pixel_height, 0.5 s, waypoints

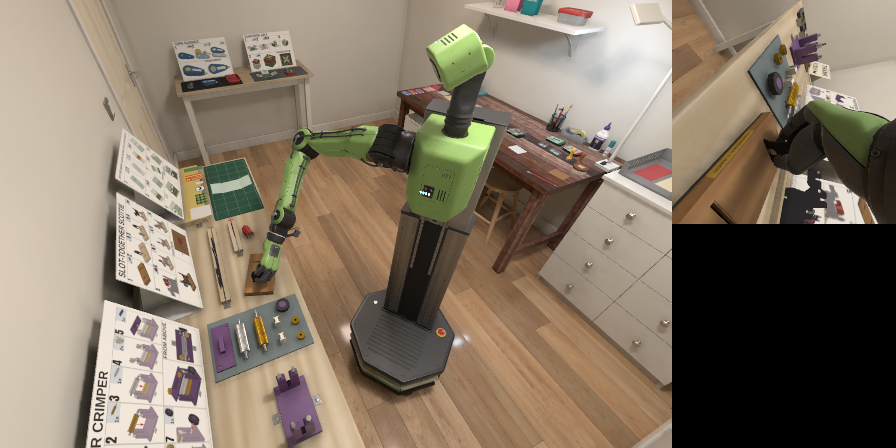R -273 890 674, -63 76 -15, 22 -1 -97, 13, tips 15 33 124, 23 61 125, 6 60 126, -10 42 61. Base. Camera 940, 0 69 73, 100 0 0

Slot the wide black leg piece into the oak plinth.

R258274058t501500500i500499500m500500500r500499504 B500500500
